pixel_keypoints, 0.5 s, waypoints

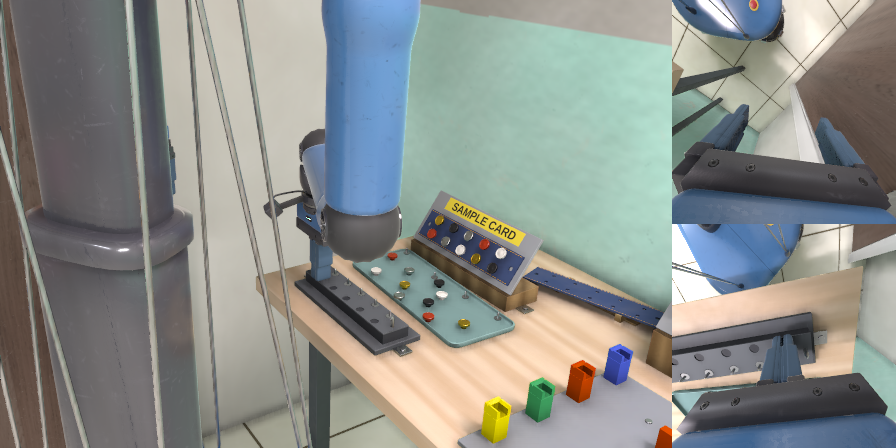R -27 84 1235, -2 92 40, -53 -35 77, 3. L -368 -76 1352, -1 92 40, -90 -19 40, 94. Base. Camera 617, 2 -92 -40

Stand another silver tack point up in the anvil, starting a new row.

R485477500489575497479564504 L306352500 B500500500
